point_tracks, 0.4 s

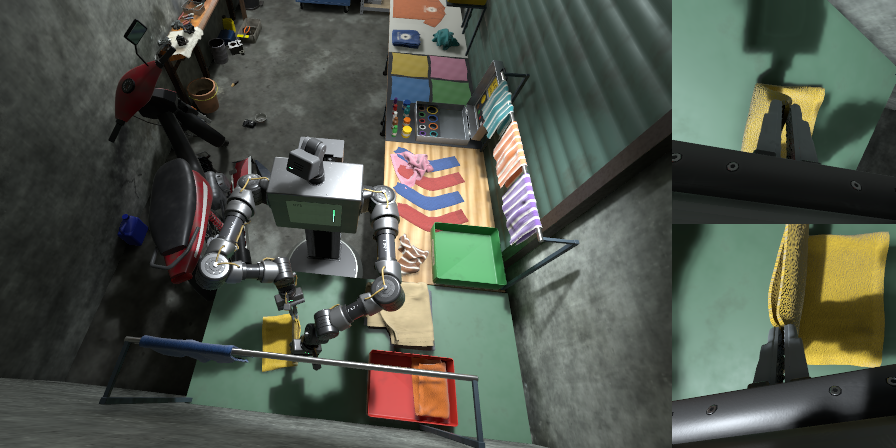R -174 383 1326, 13 85 50, -93 28 -22, 4. L -154 529 1249, -42 68 60, -89 -18 -42, 7. Base. Camera 2278, 2 -48 -88
0: (287.4, 293.4, 1.266)
1: (296.2, 313.8, 1.329)
2: (290.7, 315.7, 1.324)
10: (307.0, 343.8, 1.177)
11: (292.5, 357.6, 1.243)
12: (299.0, 357.6, 1.254)
base: (0.000, 0.000, 0.000)

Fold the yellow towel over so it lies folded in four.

0: (281.3, 294.4, 1.264)
1: (290.7, 314.6, 1.328)
2: (285.7, 316.0, 1.325)
10: (301.1, 344.5, 1.177)
11: (287.0, 358.4, 1.243)
12: (293.8, 358.5, 1.254)
